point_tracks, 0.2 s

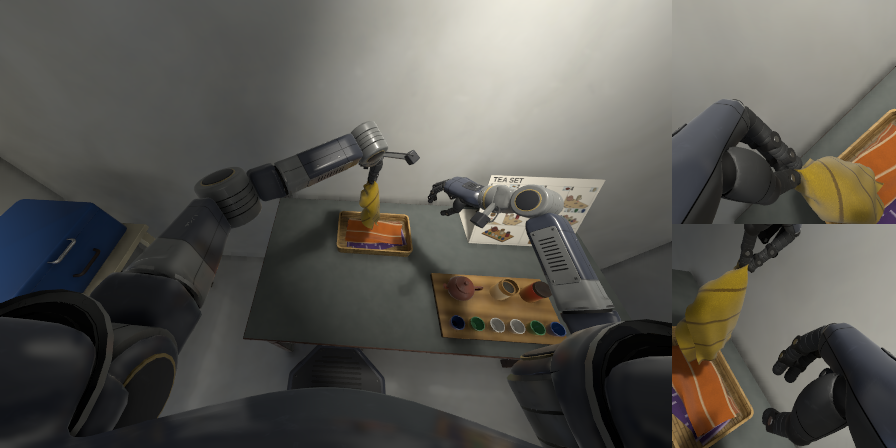R 307 -56 668, -13 36 92, -50 -83 25, 34, tips 14 22 125, 24 71 126, 6 72 126, -10 40 66, -21 39 59. L 116 -146 711, 0 56 83, -28 80 -53, 0, tips 15 -37 125, 23 -48 125, 6 -47 126, -10 -43 56, -22 -41 51. Base. Head 3 56. Camera 870, 0 -56 -83
0: (464.8, 183.3, 0.557)
1: (443.5, 211.7, 0.661)
2: (432.3, 197.0, 0.675)
3: (0.014, 0.022, 0.125)
4: (0.024, 0.071, 0.126)
5: (0.006, 0.072, 0.126)
6: (-0.010, 0.040, 0.066)
7: (-0.021, 0.039, 0.059)
10: (377.3, 145.1, 0.611)
11: (370.9, 179.2, 0.706)
12: (372.2, 174.9, 0.716)
13: (0.015, -0.037, 0.125)
14: (0.023, -0.048, 0.125)
15: (0.006, -0.047, 0.126)
16: (-0.010, -0.043, 0.056)
17: (-0.022, -0.041, 0.051)
base: (0.000, 0.000, 0.000)
head: (0.050, 0.976)

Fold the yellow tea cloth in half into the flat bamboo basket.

0: (464.8, 184.8, 0.559)
1: (442.2, 212.9, 0.663)
2: (431.5, 197.8, 0.676)
3: (0.015, 0.022, 0.125)
5: (0.006, 0.072, 0.125)
10: (376.5, 144.6, 0.601)
11: (370.2, 179.4, 0.695)
12: (371.3, 174.9, 0.706)
13: (0.017, -0.063, 0.115)
14: (0.020, -0.037, 0.120)
15: (0.005, -0.036, 0.119)
17: (-0.021, -0.041, 0.051)
